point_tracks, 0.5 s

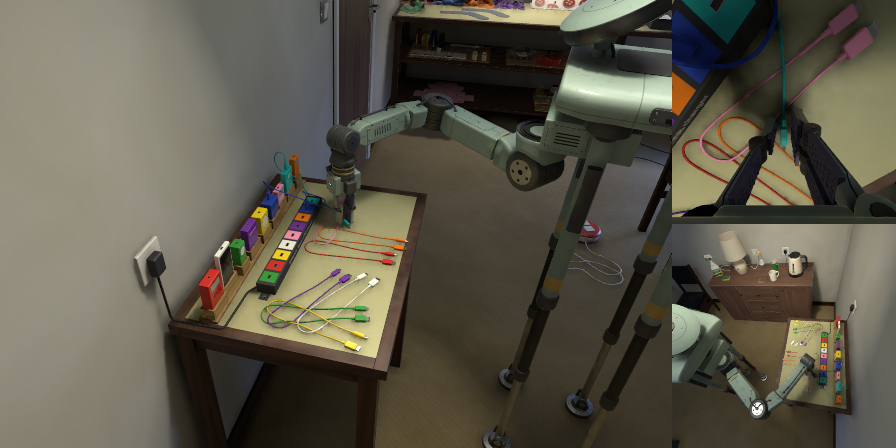R 23 -22 1480, 1 84 55, 87 -28 40, 18. Base. Camera 872, 0 -81 -58
0: (342.5, 179.7, 1.414)
1: (337.1, 217.2, 1.472)
2: (348.3, 213.7, 1.487)
base: (0.000, 0.000, 0.000)

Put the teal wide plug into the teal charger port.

0: (342.6, 180.6, 1.415)
1: (339.8, 217.2, 1.477)
2: (345.7, 215.4, 1.485)
